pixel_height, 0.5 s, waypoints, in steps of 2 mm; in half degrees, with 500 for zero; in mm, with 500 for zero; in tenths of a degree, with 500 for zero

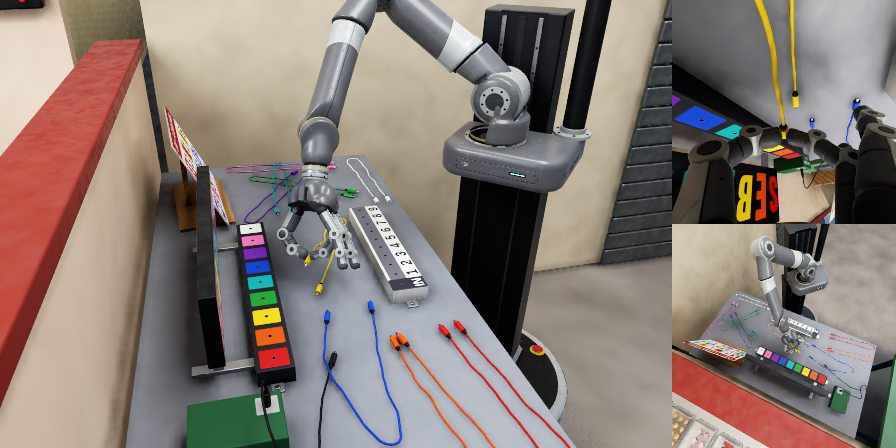R -68 659 1045, -8 84 -54, 93 -12 -34, 4, tips 0 -15 159, 30 99 175, 0 13 161, -30 92 177. Base. Camera 1535, -1 48 88, 100 1 0

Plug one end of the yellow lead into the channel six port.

R331222465558492492496t500519487i500496502m500468476r500501500 B500500500
